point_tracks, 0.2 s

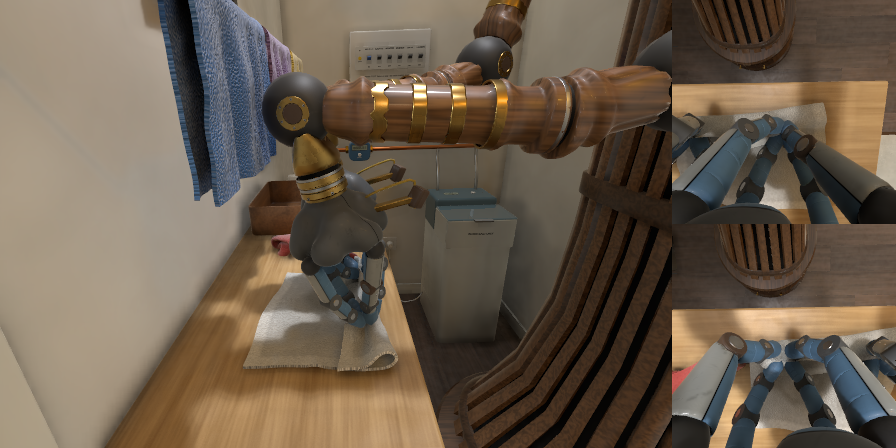R 42 76 605, 32 89 33, -69 46 -57, 15, tips 0 -19 176, 16 -1 175, -1 16 176, -16 1 175. L 41 122 482, 30 89 35, 66 7 -75, 2, tips 0 6 182, 13 1 181, -2 -15 181, -11 -3 182. Base. Camera 1202, -3 -93 -36
0: (337.3, 204.8, 0.566)
1: (364.7, 260.3, 0.615)
2: (352.0, 270.7, 0.596)
3: (0.000, -0.019, 0.176)
4: (0.016, -0.001, 0.175)
5: (-0.001, 0.016, 0.176)
6: (-0.016, 0.001, 0.175)
10: (339.0, 235.0, 0.441)
11: (369.0, 310.7, 0.474)
12: (358.0, 306.7, 0.491)
13: (0.000, 0.006, 0.182)
14: (0.013, 0.001, 0.181)
15: (-0.002, -0.015, 0.181)
16: (-0.011, -0.003, 0.182)
base: (0.000, 0.000, 0.000)

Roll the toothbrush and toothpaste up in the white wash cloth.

0: (336.4, 204.0, 0.564)
1: (360.2, 262.1, 0.611)
2: (352.8, 267.9, 0.599)
3: (0.000, -0.016, 0.175)
4: (0.011, 0.000, 0.174)
5: (0.000, 0.011, 0.173)
6: (-0.011, 0.000, 0.173)
10: (337.7, 231.2, 0.439)
11: (366.2, 307.7, 0.473)
12: (356.0, 304.1, 0.488)
13: (0.000, -0.008, 0.175)
14: (-0.004, 0.000, 0.172)
15: (0.000, 0.003, 0.171)
16: (0.007, 0.000, 0.171)
